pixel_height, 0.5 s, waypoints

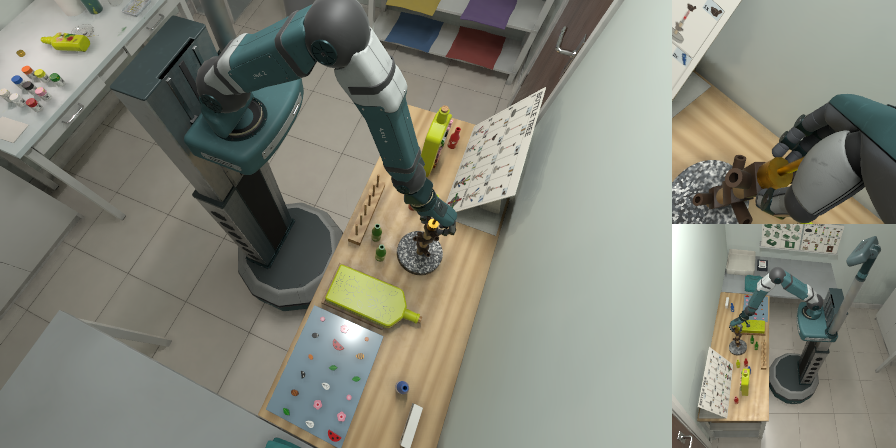R 217 909 393, -7 100 7, 89 9 -44, 34, tips 14 22 124, 21 71 126, 4 71 125. Base. Camera 1163, -5 91 40, 100 6 0

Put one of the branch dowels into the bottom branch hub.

R435217293500500500486t502507499i500495499m500497500 B500500500
